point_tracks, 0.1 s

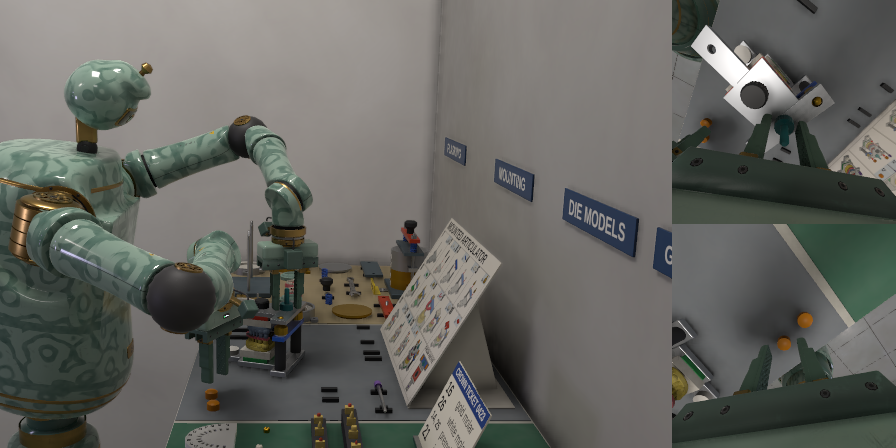R -214 261 1383, -2 98 19, -44 16 -88, 36. L -96 154 1530, -3 98 18, 93 -4 36, 34. Base. Camera 1426, 3 -98 -19
0: (213.6, 305.2, 1.360)
1: (222.9, 365.7, 1.407)
2: (204.8, 375.8, 1.358)
10: (286.9, 241.6, 1.508)
11: (298.7, 300.6, 1.539)
12: (272.5, 302.7, 1.520)
base: (0.000, 0.000, 0.000)

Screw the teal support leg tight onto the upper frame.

0: (213.6, 305.2, 1.360)
1: (222.9, 365.6, 1.407)
2: (204.8, 375.8, 1.358)
10: (286.5, 241.3, 1.507)
11: (293.5, 300.7, 1.535)
12: (277.5, 302.0, 1.523)
